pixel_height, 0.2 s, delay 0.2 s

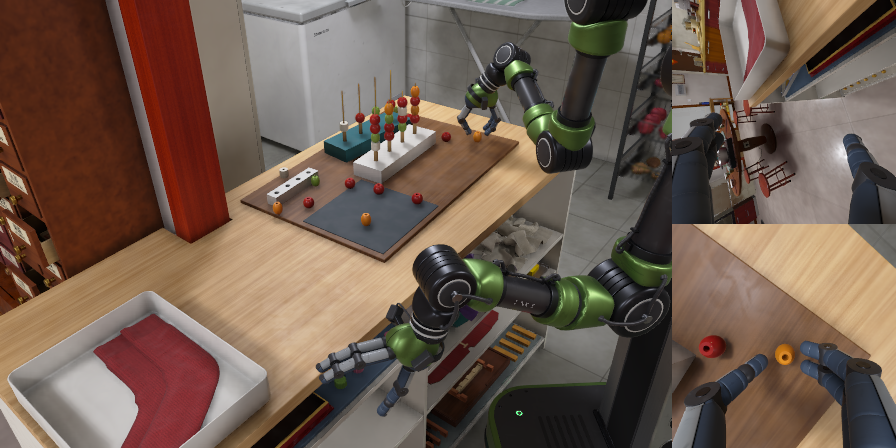R 366 810 1658, 1 98 21, 100 -2 3, 35, tips 0 -26 145, 12 26 146, -12 25 147. L -13 759 659, -78 60 -20, 58 80 15, 126, tips 0 75 145, 12 -74 147, -12 -74 147. Base. Camera 861, -3 56 83, 100 6 0

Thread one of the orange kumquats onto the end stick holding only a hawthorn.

R477132040500500500489t500508498i500495498m500494498 L356389102 B500500500
